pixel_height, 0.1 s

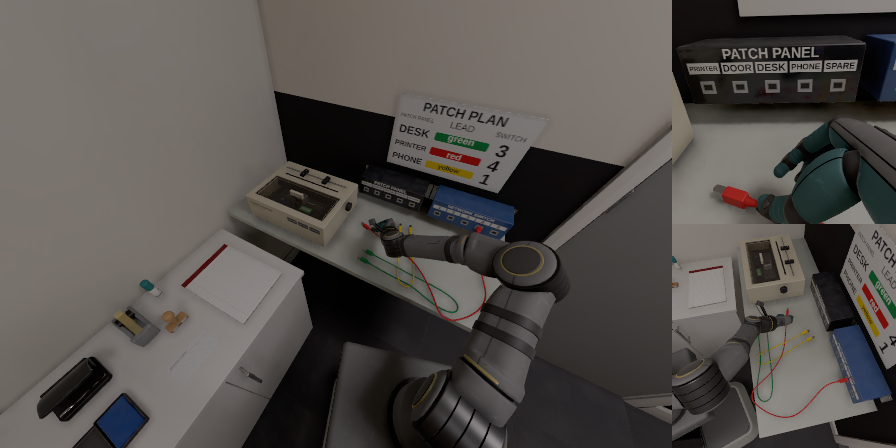R 155 646 566, -48 70 53, 75 1 66, 10, tips 12 23 104, 13 56 106, 6 36 62. Base. Camera 694, 0 75 67, 100 0 0

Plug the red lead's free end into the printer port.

R375225048500500500501t500500500i500500500m500500500 B500500500
